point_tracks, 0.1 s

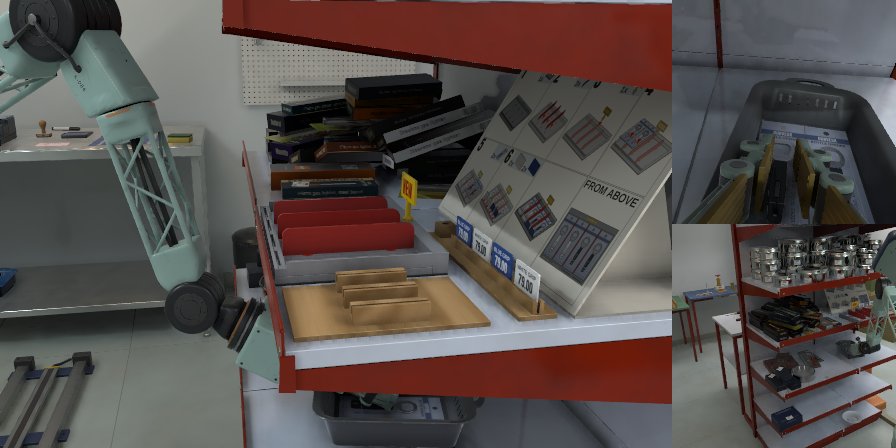R 75 276 1021, 89 45 10, -4 29 -96, 24. Base. Camera 599, 0 -96 -29
0: (316.0, 358.1, 1.009)
1: (379.9, 381.7, 1.042)
2: (380.7, 396.0, 1.001)
base: (0.000, 0.000, 0.000)

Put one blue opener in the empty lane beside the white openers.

0: (315.4, 361.4, 1.011)
1: (379.2, 384.8, 1.044)
2: (380.0, 399.2, 1.002)
